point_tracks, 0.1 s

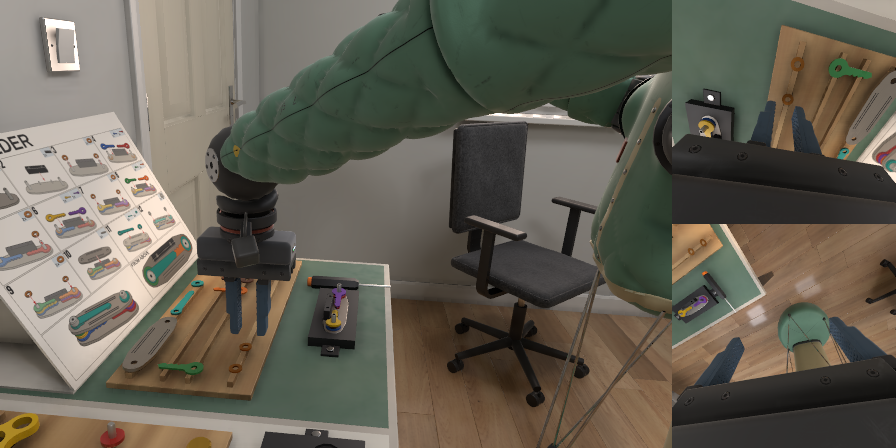R 140 -217 894, -4 95 32, 34 -29 89, 110. L -111 126 618, -4 95 32, -100 -6 6, 23. Base. Camera 1190, 4 -95 -32
0: (416.7, 35.6, 0.855)
1: (403.1, 107.9, 0.836)
2: (417.3, 102.7, 0.952)
10: (246.4, 233.7, 0.579)
11: (231.8, 320.9, 0.619)
12: (264.8, 323.3, 0.616)
base: (0.000, 0.000, 0.000)

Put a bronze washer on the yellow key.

0: (416.6, 35.5, 0.854)
1: (403.1, 108.0, 0.835)
2: (417.3, 102.7, 0.951)
10: (244.8, 236.0, 0.577)
11: (230.3, 323.3, 0.617)
12: (263.4, 325.8, 0.615)
